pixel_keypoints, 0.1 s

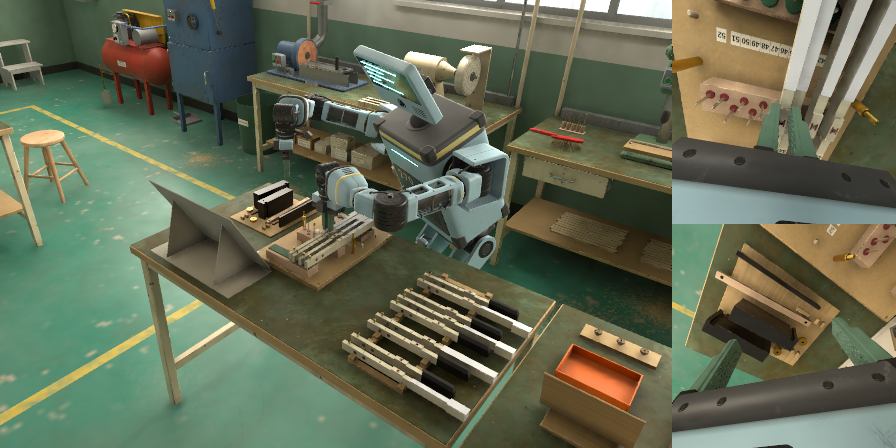R -185 -211 1966, -1 87 50, 10 50 -86, 110. L -28 10 1839, -1 86 51, 77 33 -55, 12. Base. Camera 1032, 1 -86 -50

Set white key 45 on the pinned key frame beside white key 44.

R449369500450404500450425500 L491458501497506498486500502
